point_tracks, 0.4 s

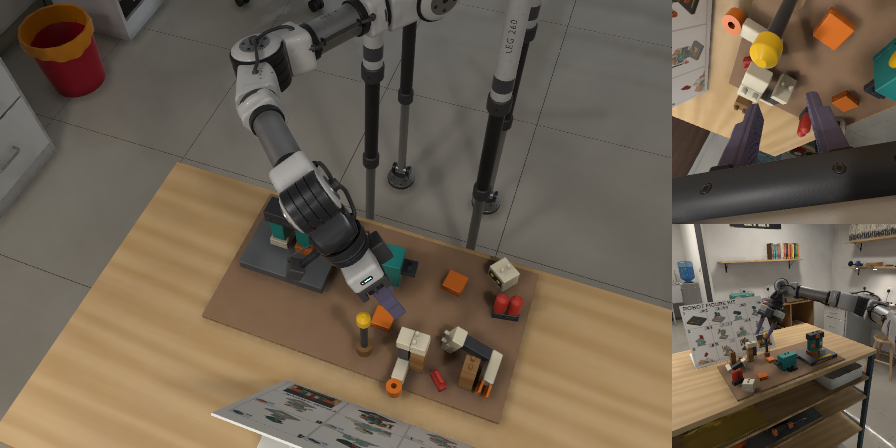R 81 111 989, 51 62 59, -25 -54 80, 42. Base. Camera 1025, -5 -56 -82
0: (349.1, 249.3, 0.918)
1: (396.2, 311.0, 0.964)
2: (382.8, 284.5, 1.014)
base: (0.000, 0.000, 0.000)

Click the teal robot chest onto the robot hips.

0: (340.7, 235.5, 0.932)
1: (397.5, 290.6, 0.975)
2: (366.5, 276.2, 1.031)
